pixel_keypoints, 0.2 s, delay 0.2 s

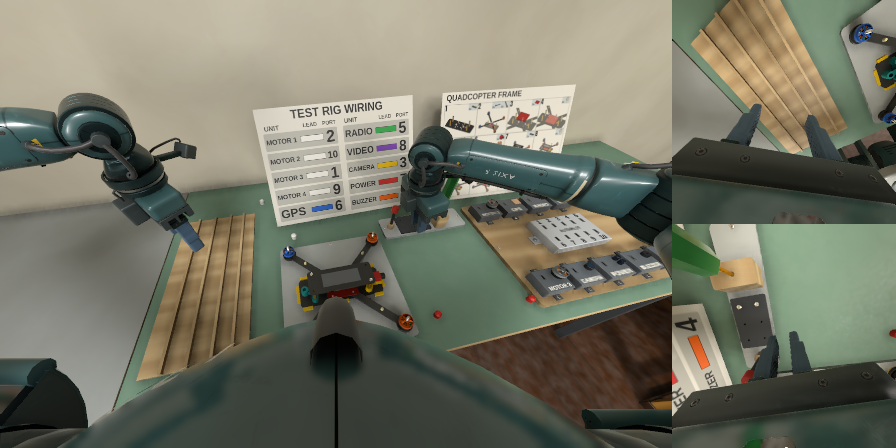R 202 0 549, 18 62 76, 28 71 -64, 17. L -286 22 425, 0 66 75, 81 44 -38, 62. Base. Head 0 48. Camera 479, 0 -67 -74

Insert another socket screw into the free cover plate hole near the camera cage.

R597435565585476559596490565 L310441500 B500500500
